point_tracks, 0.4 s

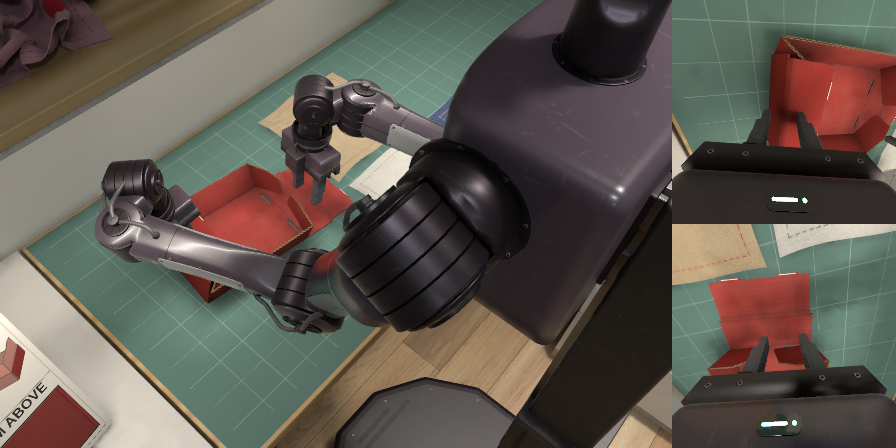R -53 -65 1207, -9 65 76, 66 61 -45, 44. L -266 39 1109, 12 47 87, 73 -64 24, 37. Base. Camera 979, 3 -61 -79
0: (310.2, 140.6, 1.116)
1: (295.9, 178.5, 1.221)
2: (317.6, 198.4, 1.192)
10: (155.2, 212.2, 1.004)
11: (193.7, 235.2, 1.116)
12: (167.6, 256.7, 1.102)
base: (0.000, 0.000, 0.000)

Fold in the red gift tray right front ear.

0: (299.0, 129.8, 1.103)
1: (281.2, 162.3, 1.218)
2: (315.6, 193.7, 1.173)
10: (157.7, 216.5, 1.009)
11: (195.5, 240.7, 1.120)
12: (169.6, 261.5, 1.106)
